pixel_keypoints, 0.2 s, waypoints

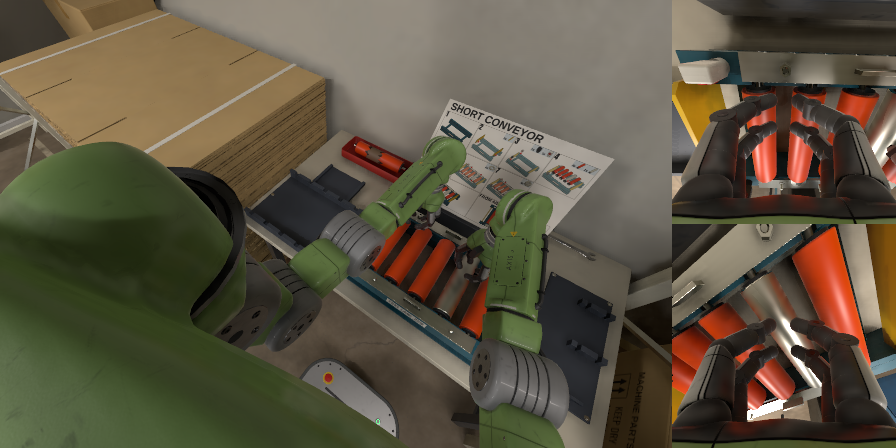R 364 119 733, -1 57 82, 40 76 -52, 15, tips 18 -16 147, 18 15 146, -18 16 147, -18 -15 147. L 244 -14 818, 0 56 83, 80 50 -34, 15, tips 19 15 146, 18 -15 147, -18 -15 146, -18 15 146. Base. Camera 790, 0 -56 -83

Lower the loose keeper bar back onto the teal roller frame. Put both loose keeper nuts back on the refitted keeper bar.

R670518524641545519653557525t500500500i500499500m500500500r500500500 L592448514588492511574481514t500500501i500500500m500500500r500500500 B500500500
